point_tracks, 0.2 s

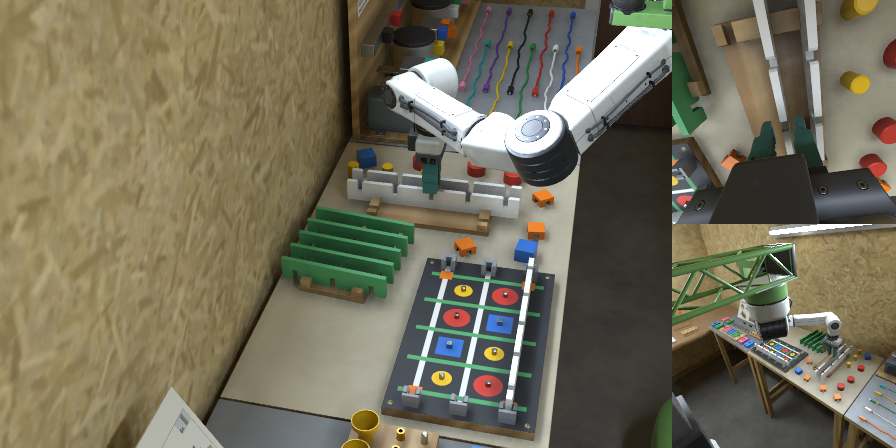R 191 -82 1824, 5 81 58, 26 -57 78, 26. Base. Camera 1081, -4 -81 -59
0: (431.5, 129.4, 1.755)
1: (428.5, 188.0, 1.807)
2: (432.6, 175.7, 1.842)
base: (0.000, 0.000, 0.000)

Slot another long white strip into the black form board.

0: (431.3, 139.0, 1.767)
1: (429.4, 193.4, 1.829)
2: (431.2, 188.0, 1.845)
